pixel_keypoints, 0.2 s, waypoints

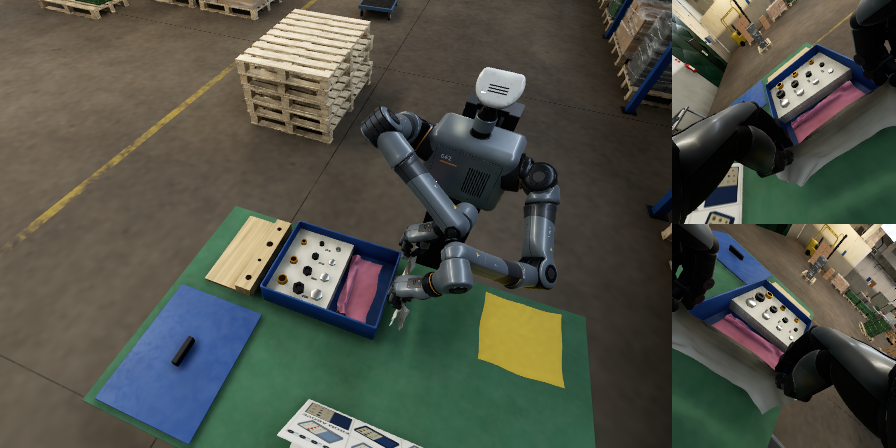R 247 95 1179, -4 66 75, -96 -25 16, 0, tips 17 41 121, 24 57 123, 6 57 123, -13 55 121. L 197 220 1069, -3 65 76, 96 24 -17, 0, tips 17 -40 122, 24 -57 124, 6 -55 124, -13 -52 121. Base. Camera 1985, 3 -65 -76

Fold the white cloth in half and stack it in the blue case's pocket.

R578508515573543514567541514t501501500i500499500m500500500r500501500 L566575519563610516554605518t500496499i500503499m500501500r500500500
